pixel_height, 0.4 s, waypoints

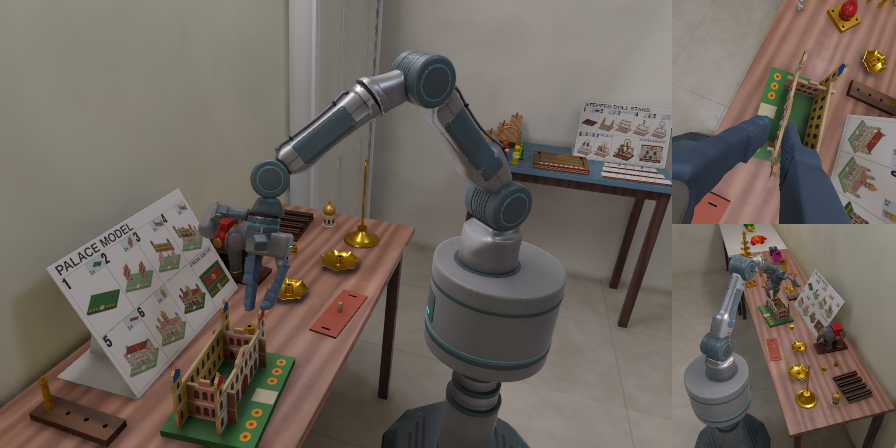R -146 576 841, -11 92 -38, -97 -2 22, 18. Base. Camera 778, 1 43 90, 100 -3 0

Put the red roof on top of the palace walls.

R295284171503498498511 B500500500
